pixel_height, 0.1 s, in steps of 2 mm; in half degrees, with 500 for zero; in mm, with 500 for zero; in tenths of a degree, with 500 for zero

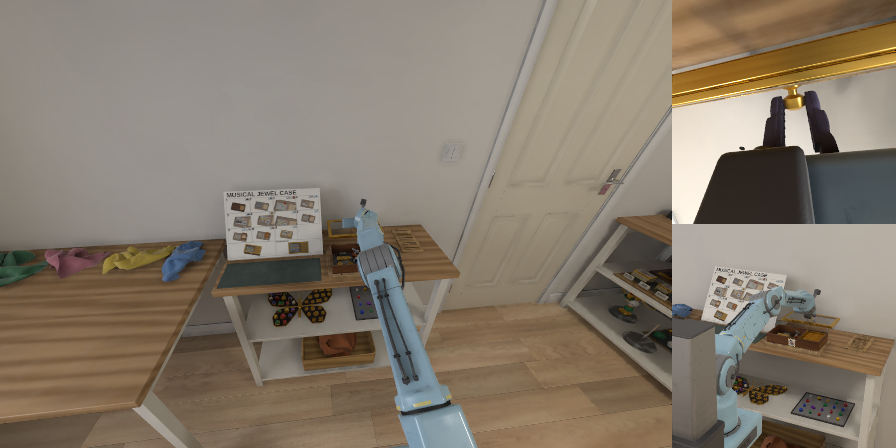R 101 556 916, -9 58 81, -99 0 -11, 21. Base. Camera 1455, 0 52 85, 100 0 0

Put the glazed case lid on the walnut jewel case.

R357224453500500500479 B500500500
